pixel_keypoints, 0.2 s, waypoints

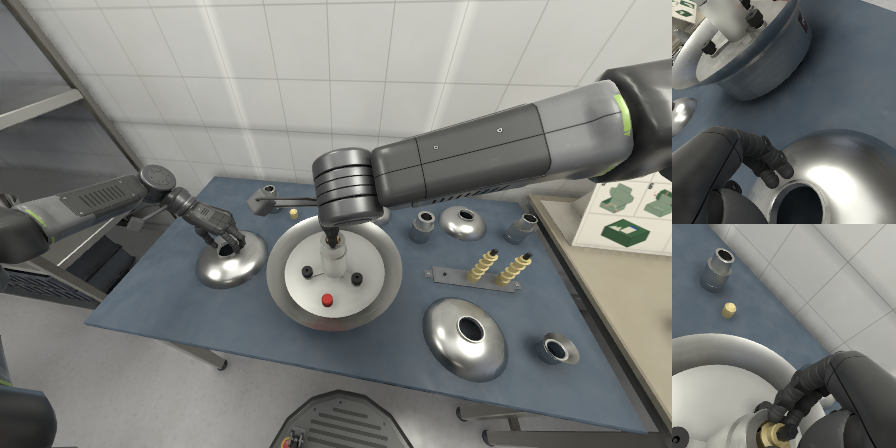R -8 23 453, 1 68 73, -7 -73 68, 19, tips 15 30 124, 23 63 125, 6 64 124, -10 43 56, -22 42 51. L -312 62 634, 4 68 73, -98 -10 15, 58, tips 15 -11 125, 24 -83 126, 6 -84 125, -10 -40 66, -22 -39 59. Base. Head 10 39. Camera 557, -2 -68 -74

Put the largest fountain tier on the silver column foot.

R493444501496522512495509490t501510498i499495498m500495498r500499500l500500500 L371489507377530507404536505t500500500i500500500m500500500r500500500l500500500 B500500500
